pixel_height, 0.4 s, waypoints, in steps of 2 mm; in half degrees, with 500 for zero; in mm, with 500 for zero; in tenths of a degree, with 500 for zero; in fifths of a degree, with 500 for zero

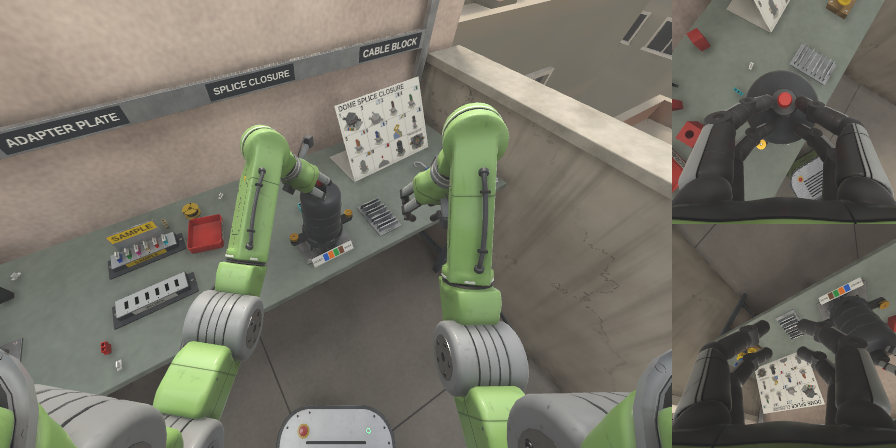R 194 478 412, 1 96 29, -100 1 -1, 30, tips 18 -23 146, 18 23 146, -18 23 146, -18 -23 146. L -55 537 542, 31 84 46, 86 -4 -50, 23, tips 18 19 147, 18 -20 147, -18 -19 147, -18 20 147. Base. Head 0 52. Camera 1615, 0 79 61, 100 0 0

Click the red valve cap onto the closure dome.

R422209568500500500501t500500500i500500500m500500500r500500500 L314181549476500516499t500500500i500500500m500500500r500500500 B500500500
